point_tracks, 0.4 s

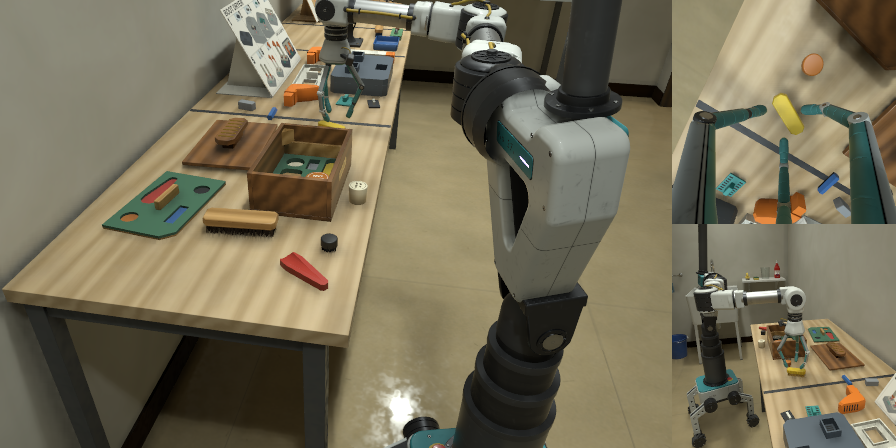R -3 -304 1488, -1 83 55, -100 -5 5, 60, tips 0 -37 199, 32 18 199, -32 18 199. Base. Camera 633, 2 -83 -55
0: (334.5, 69.4, 1.421)
1: (348.4, 113.1, 1.486)
2: (319.5, 112.0, 1.490)
3: (0.000, -0.037, 0.199)
4: (0.032, 0.018, 0.199)
5: (-0.032, 0.018, 0.199)
base: (0.000, 0.000, 0.000)

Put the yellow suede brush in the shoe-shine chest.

0: (334.0, 78.9, 1.437)
1: (348.2, 121.9, 1.501)
2: (318.7, 120.6, 1.505)
3: (0.000, -0.038, 0.199)
5: (-0.033, 0.019, 0.199)
